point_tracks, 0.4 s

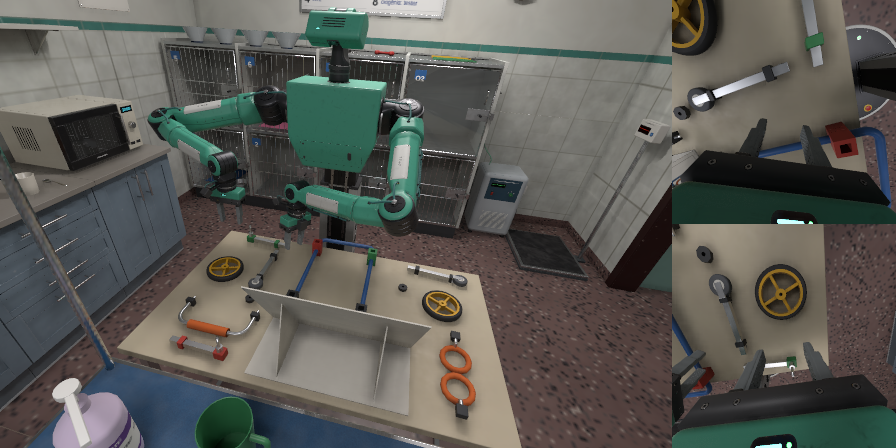R -373 -18 1101, -5 85 53, -97 -16 17, 56. L -157 73 1151, -13 88 45, 66 -25 70, 50. Base. Camera 761, 5 -85 -52
0: (225.7, 187.3, 1.038)
1: (240.2, 219.6, 1.095)
2: (220.7, 216.3, 1.108)
10: (295.3, 213.7, 1.097)
11: (299.8, 239.9, 1.175)
12: (285.5, 245.5, 1.126)
base: (0.000, 0.000, 0.000)

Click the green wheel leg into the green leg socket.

0: (224.0, 186.9, 1.037)
1: (238.4, 219.3, 1.093)
2: (218.9, 216.0, 1.105)
10: (276.1, 202.4, 1.142)
11: (282.0, 226.5, 1.228)
12: (270.9, 234.0, 1.173)
